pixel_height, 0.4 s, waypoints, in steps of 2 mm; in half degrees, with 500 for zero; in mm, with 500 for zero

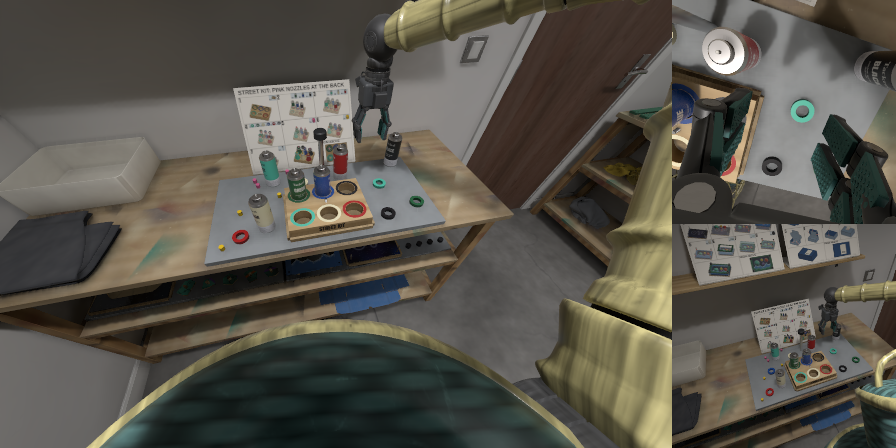R 106 351 669, -1 100 0, 98 1 22, 68. Camera 1377, 0 76 65, 100 0 0

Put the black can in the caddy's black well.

R399123505500500499500
